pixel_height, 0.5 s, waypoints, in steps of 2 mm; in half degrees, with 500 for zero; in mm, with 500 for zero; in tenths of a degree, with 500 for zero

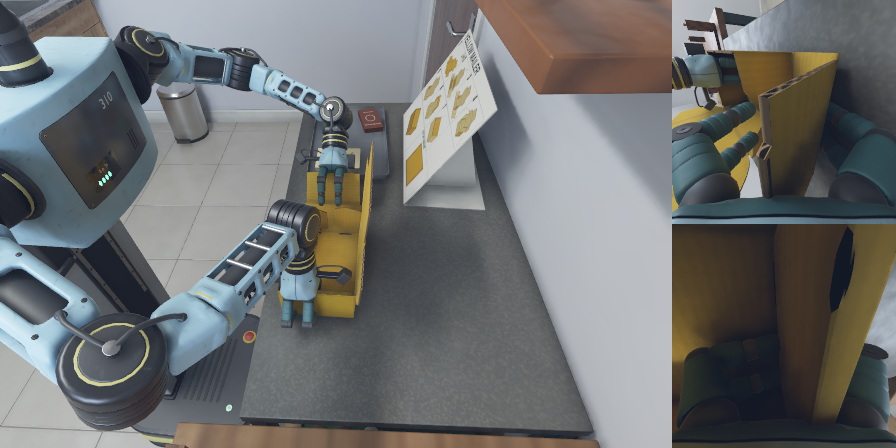R -84 641 370, -1 98 -19, -11 -19 -98, 4, tips 19 -9 105, 19 11 107, -19 11 107, -19 -8 104. L -32 589 621, -7 59 -81, 6 81 59, 62, tips 19 43 125, 19 -35 122, -19 -36 123, -19 43 129. Base. Camera 1494, -3 72 69, 100 4 0

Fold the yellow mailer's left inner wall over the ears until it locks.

R303316425498500501496t500505498i500490492m500491493r500507497 L331203456501500500485t500493506i500515504m500516504r500481501 B500500500
